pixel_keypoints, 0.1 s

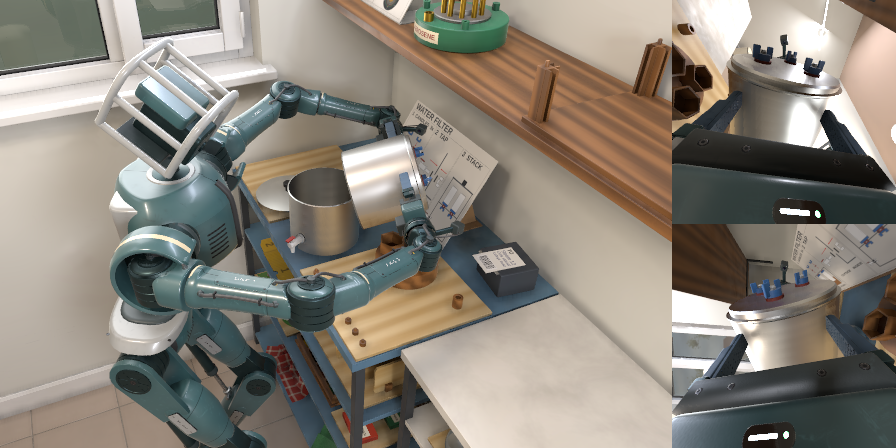R 175 -61 1471, -5 -59 81, 30 76 58, 110. L 162 -176 1628, 6 59 -81, -30 -76 -58, 110. Base. Camera 1108, 0 -81 -59

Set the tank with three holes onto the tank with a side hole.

R575494509567416510566481508 L553365493559366492558431494 B500500500
